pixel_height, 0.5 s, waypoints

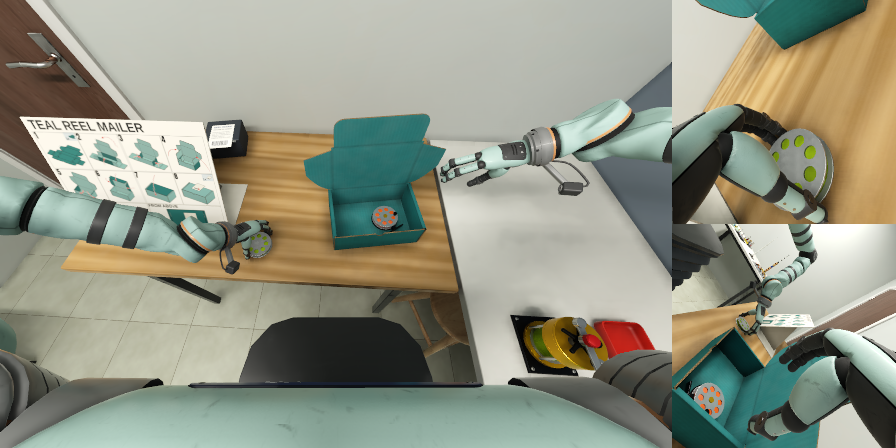R 259 362 316, -37 91 19, -93 -36 -8, 62, tips 13 2 104, 18 76 105, 3 77 105. L -216 570 268, 0 100 0, -53 0 -85, 74, tips 13 8 104, 18 -80 105, 4 -76 105. Base. Head 0 53. Camera 583, 0 87 50, 100 0 0

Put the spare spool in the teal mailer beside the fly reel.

R458179221500500500501t500500500i500500500m500500500 L258242014500500500479t501477503i499515501m500508499 B500500500
